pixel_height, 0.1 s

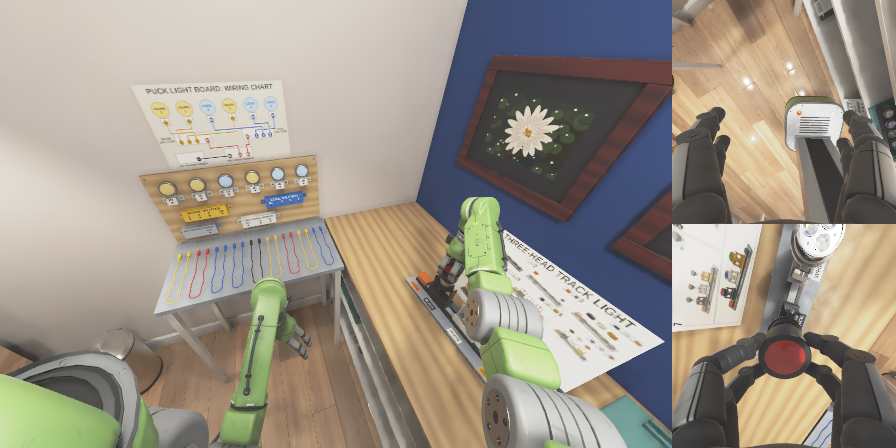R 396 606 505, 0 100 0, -78 0 -63, 39, tips 19 -26 146, 18 29 146, -18 28 146, -18 -26 146. L -161 717 314, 0 100 0, 98 0 -22, 126, tips 18 74 147, 18 -74 147, -18 -74 147, -18 74 147. Base. Camera 795, 0 62 79, 100 0 0

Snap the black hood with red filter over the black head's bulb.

R450272183500500500485t499533485i502452474m502453475r503545476 L283343078500500500500 B500500500
